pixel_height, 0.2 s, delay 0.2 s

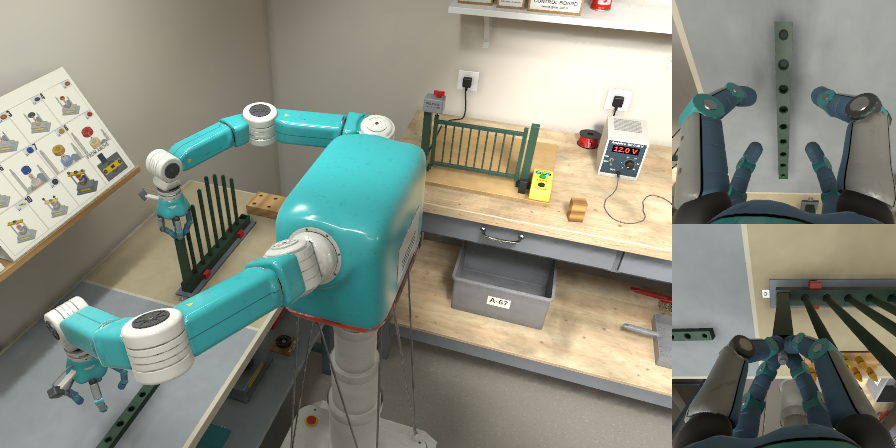R -432 925 1221, -1 100 0, 91 0 41, 2, tips 0 -8 122, 7 0 123, 0 7 123, -8 0 123. L -503 983 753, 1 100 0, -90 1 -44, 68, tips 0 41 123, 41 0 123, 0 -41 123, -41 0 123. Base. Camera 1132, -1 59 81, 100 1 0

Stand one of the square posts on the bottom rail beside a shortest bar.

R178236198500500500498t500516490i475500481m500476482r525500482 L099391149500500500501t500500499i500500500m500500500r500500500 B500500500
